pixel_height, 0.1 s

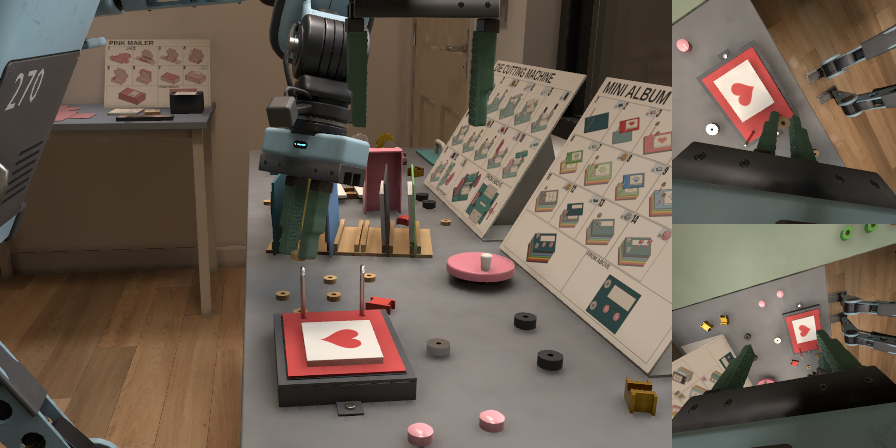R 67 72 589, 0 100 0, -100 0 -8, 87. L -40 235 739, -16 96 -21, -79 0 62, 17. Base. Camera 348, 0 27 96, 100 0 0

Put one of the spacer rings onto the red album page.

R418110276 L300251105500500500483 B500500500
